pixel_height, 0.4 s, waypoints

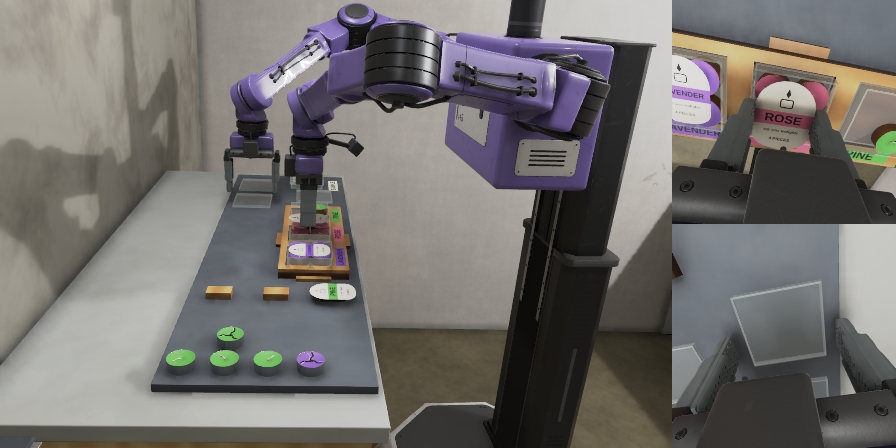R -177 404 1283, 0 100 0, -100 0 -4, 94. L -38 382 1049, 0 100 -1, -4 1 100, 53. Base. Camera 454, 2 36 93, 100 -4 0

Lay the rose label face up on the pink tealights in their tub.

R251185051 L309215067501502500499 B500500500
